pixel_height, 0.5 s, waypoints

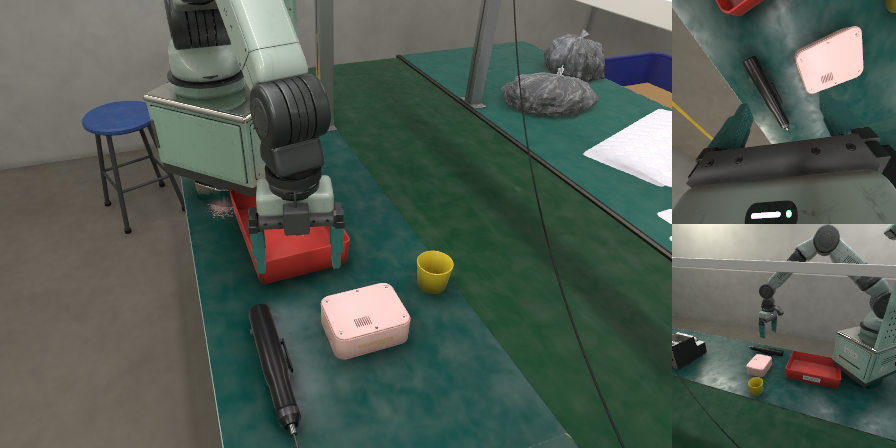R -53 451 514, 0 100 1, 99 0 10, 94. Camera 628, 0 60 80, 100 0 0

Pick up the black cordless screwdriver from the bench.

R266295141500475500500
